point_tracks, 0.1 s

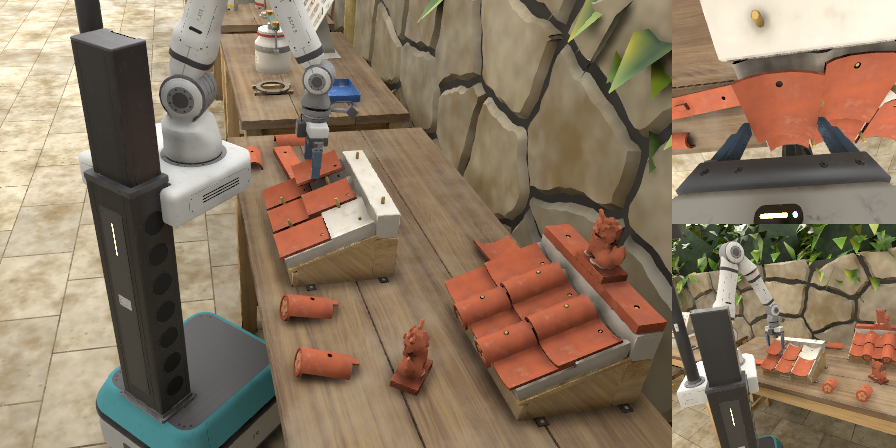R -60 -150 1584, -10 85 52, 20 53 -82, 95. Base. Camera 880, 4 -85 -53
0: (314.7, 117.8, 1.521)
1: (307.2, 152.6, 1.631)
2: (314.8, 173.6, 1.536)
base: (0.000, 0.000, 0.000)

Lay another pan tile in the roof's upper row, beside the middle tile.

0: (316.9, 123.2, 1.530)
1: (309.7, 158.3, 1.636)
2: (316.8, 177.7, 1.548)
base: (0.000, 0.000, 0.001)
